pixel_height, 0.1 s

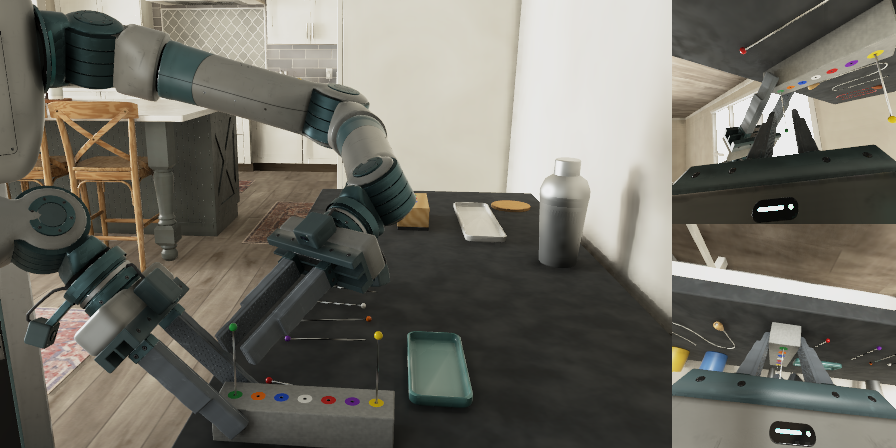R -99 342 527, 71 70 -7, 10 0 99, 50. L -95 276 536, -58 45 -68, 76 0 -65, 28. Camera 369, 0 27 96, 100 0 0

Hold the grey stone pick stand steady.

R239404026500500501490 L243340093
